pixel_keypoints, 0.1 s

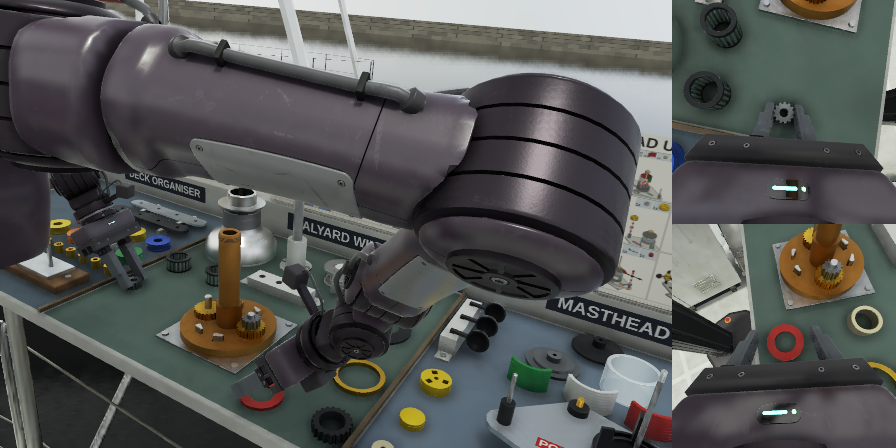R -99 204 722, -62 46 64, 60 -25 76, 75. L -377 101 981, 45 88 12, -38 31 -87, 28. Base. Camera 501, 8 -93 -37

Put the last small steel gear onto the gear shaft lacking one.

R479680500 L265493499290584504304573494 B500500500
